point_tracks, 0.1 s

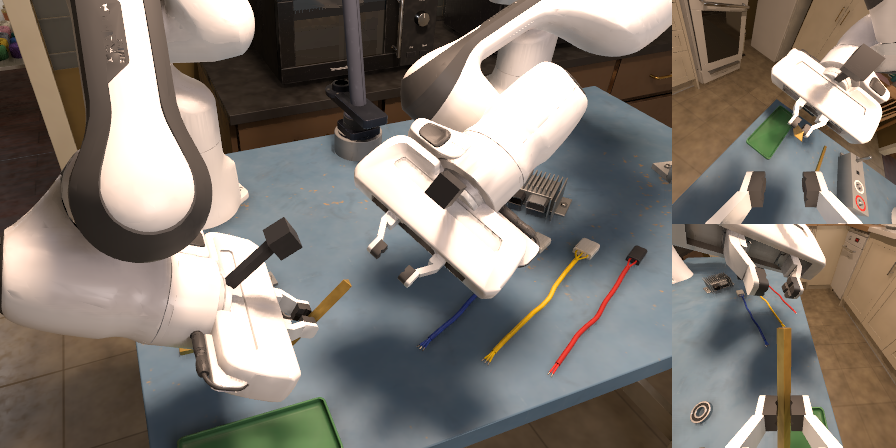R -37 100 601, 84 22 50, 30 58 -76, 10. L 63 39 604, -70 70 -14, -71 -66 24, 31. Camera 609, 0 -79 -61
0: (191.5, 300.9, 0.541)
1: (297.0, 307.6, 0.612)
2: (304.2, 327.8, 0.589)
10: (468.6, 181.6, 0.621)
11: (376.5, 243.3, 0.610)
12: (411.3, 275.3, 0.598)

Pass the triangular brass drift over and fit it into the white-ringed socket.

0: (191.4, 300.8, 0.541)
1: (297.2, 308.2, 0.611)
2: (304.0, 326.9, 0.590)
10: (461.3, 195.6, 0.628)
11: (364.2, 246.0, 0.614)
12: (395.2, 280.1, 0.598)
